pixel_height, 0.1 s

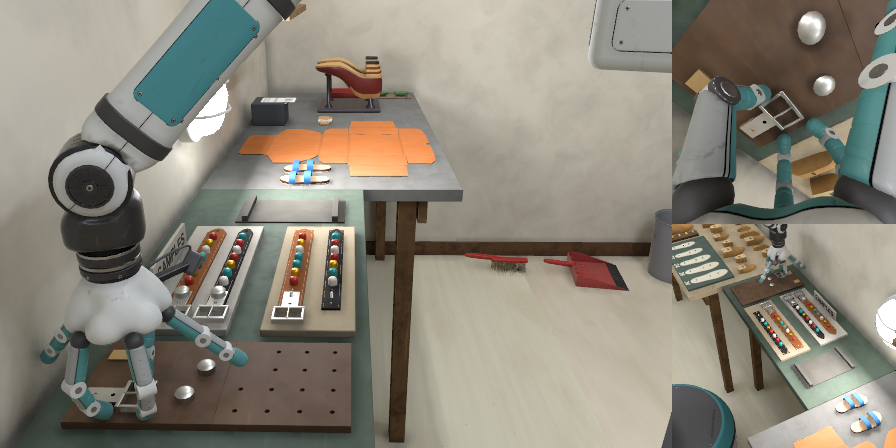R -230 418 506, -1 100 0, -3 0 -100, 56, tips 0 -36 147, 113 -37 129, 21 29 147, -21 29 147, -112 -36 130. Base. Camera 437, 0 40 92, 100 1 0

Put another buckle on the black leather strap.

R133386019500500500487t500508500i500500500m495493500r505493500l499500500 B500500500
